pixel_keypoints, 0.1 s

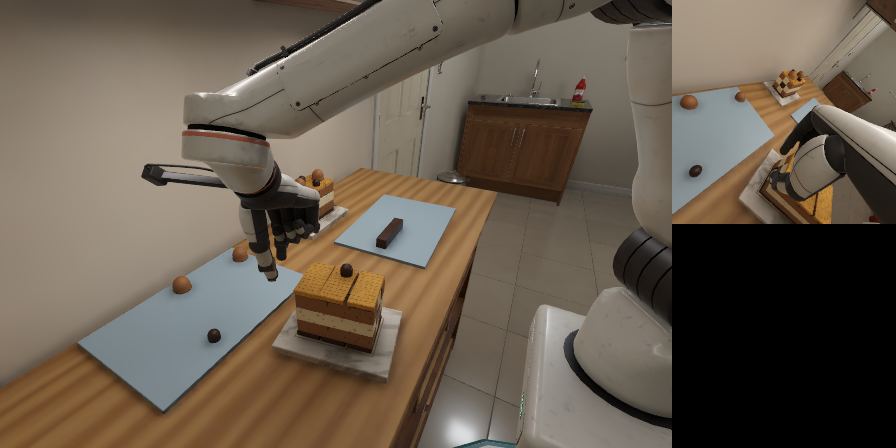R -106 65 589, 3 87 48, 16 -48 86, 20, tips 21 38 177, 22 95 178, 9 63 104, -14 58 93, -30 55 85. Base. Camera 509, -1 -88 -47

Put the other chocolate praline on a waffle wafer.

R407488512414584515421567507t500500500i500500500m499499502r500500500l500500500 B500500500
